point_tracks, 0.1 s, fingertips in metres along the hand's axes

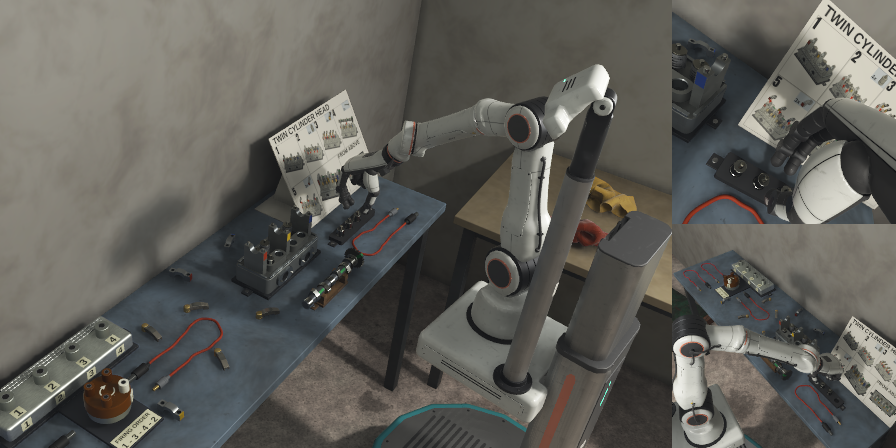R 58 -55 2137, -9 81 58, -82 -38 42, 29, tips 21 41 176, 34 92 178, 9 92 177, -14 57 94, -30 55 85. Base. Camera 2146, 9 -80 -59
0: (359.9, 167.8, 2.068)
1: (362.7, 207.0, 2.127)
2: (348.2, 200.5, 2.147)
3 thumb: (0.021, 0.041, 0.176)
4 index: (0.034, 0.092, 0.178)
5 middle: (0.009, 0.092, 0.177)
6 ring: (-0.014, 0.057, 0.094)
7 little: (-0.030, 0.055, 0.085)
base: (0.000, 0.000, 0.000)

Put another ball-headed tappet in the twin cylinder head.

0: (362.2, 170.0, 2.112)
1: (364.9, 208.0, 2.173)
2: (350.5, 201.7, 2.193)
6 ring: (-0.014, 0.058, 0.093)
7 little: (-0.029, 0.055, 0.085)
